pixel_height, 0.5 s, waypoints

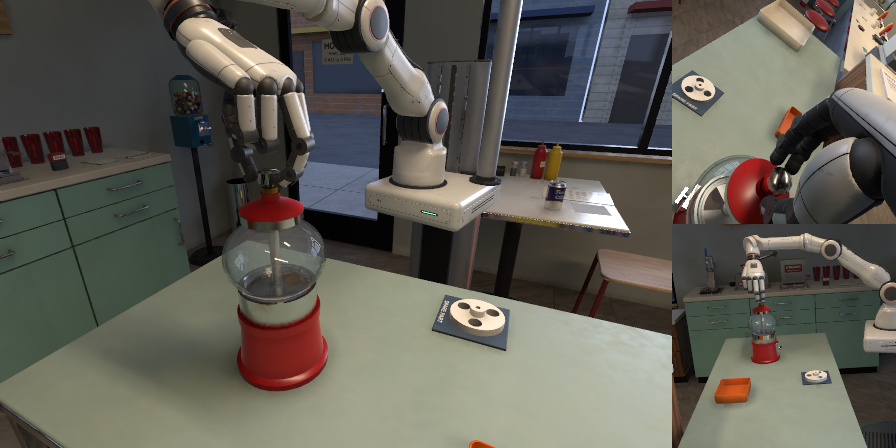R -97 121 502, 0 100 1, 90 0 -43, 37, tips 21 37 177, 33 95 178, 9 96 178, -14 57 93, -30 55 84. Base. Camera 450, 0 38 93, 100 1 0

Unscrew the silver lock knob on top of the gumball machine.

R267169329499578501501t500500500i500500500m500500500r500500500l500500499 B500500500
